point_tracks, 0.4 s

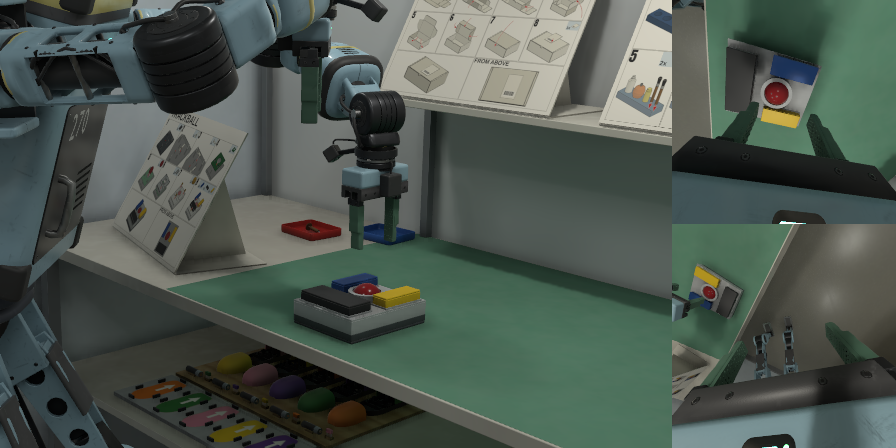R -33 -156 1455, -2 97 23, -2 23 -97, 110. L 63 23 1793, -2 97 24, 72 -16 68, 68. Base. Camera 1362, 2 -97 -23
0: (311.7, 16.4, 1.427)
1: (312.6, 101.2, 1.519)
2: (308.2, 113.8, 1.392)
10: (374.7, 165.5, 1.765)
11: (391.0, 232.4, 1.823)
12: (354.1, 241.2, 1.763)
base: (0.000, 0.000, 0.000)

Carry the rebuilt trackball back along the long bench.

0: (312.0, 16.8, 1.427)
1: (312.8, 101.5, 1.518)
2: (308.4, 114.2, 1.392)
10: (374.8, 165.6, 1.764)
11: (390.9, 232.5, 1.823)
12: (354.4, 241.3, 1.763)
base: (-0.010, 0.040, -0.036)
